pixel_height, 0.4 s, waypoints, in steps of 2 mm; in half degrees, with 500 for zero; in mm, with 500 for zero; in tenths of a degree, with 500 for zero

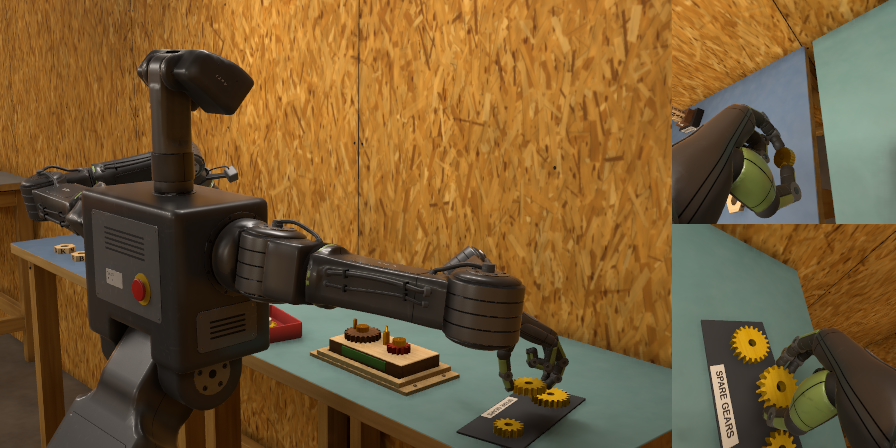R 311 528 1341, 4 100 1, 98 -4 18, 47, tips 15 15 124, 24 78 125, 6 76 125, -10 40 60, -21 40 54. L -254 430 1942, 0 100 -1, -47 -1 -88, 10, tips 18 -29 106, 18 -64 108, 7 -45 63, -10 -43 56, -22 -42 51. Base. Camera 1453, 0 20 98, 100 0 0

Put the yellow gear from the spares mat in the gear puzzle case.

R498342486500482500485t501515498i499492499m500493498r500501497l500501498 L223240511500500500490t499494497i502509496m500500500r500501500l501501500 B500500500
